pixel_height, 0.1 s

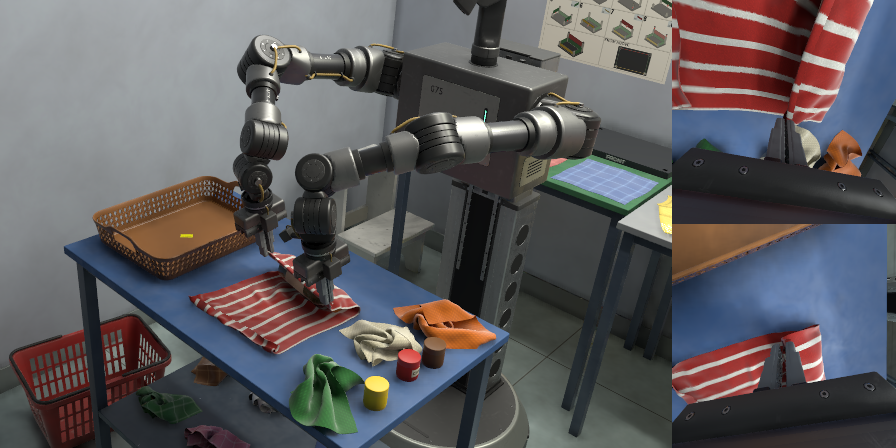R -101 874 1518, 16 98 14, 75 -21 63, 7. L 39 871 1327, 16 98 14, 75 -21 63, 2. Base. Camera 947, 3 47 88, 100 -7 0

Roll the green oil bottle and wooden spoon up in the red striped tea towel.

R266250066501500498499 L326300066500500499502 B500500500
